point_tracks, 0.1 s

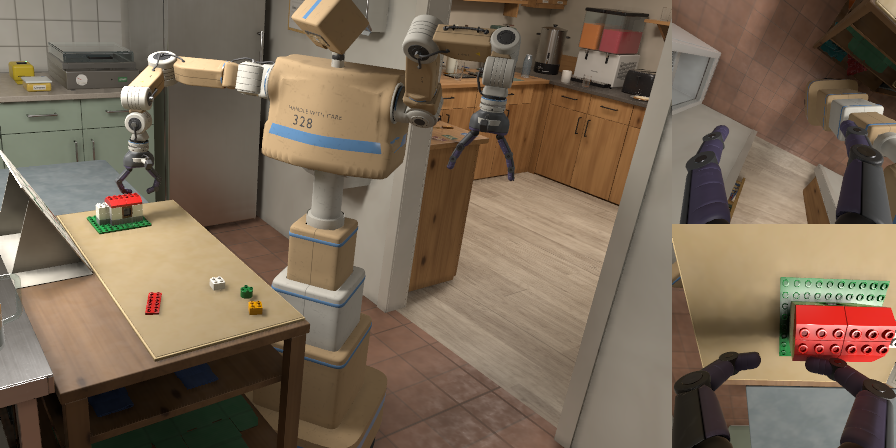R -621 -92 2018, -11 92 37, -81 13 -57, 45, tips 0 -32 130, 0 29 126. L 355 -133 1566, -9 92 39, -93 -22 30, 126, tips 0 75 146, 0 -74 147. Base. Camera 831, 9 -92 -38
0: (137.9, 157.4, 1.973)
1: (148.2, 192.9, 2.037)
2: (127.8, 195.1, 2.000)
3: (0.000, -0.032, 0.130)
4: (0.000, 0.029, 0.126)
10: (488.9, 120.4, 1.520)
11: (450.6, 162.8, 1.588)
12: (510.2, 174.2, 1.544)
13: (0.000, 0.075, 0.146)
14: (0.000, -0.074, 0.147)
base: (0.000, 0.000, 0.000)

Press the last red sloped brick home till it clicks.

0: (138.1, 159.3, 1.975)
1: (150.0, 194.3, 2.041)
2: (127.4, 197.1, 2.000)
4: (0.000, 0.037, 0.135)
10: (488.8, 120.4, 1.519)
11: (450.6, 162.9, 1.588)
12: (510.2, 174.2, 1.544)
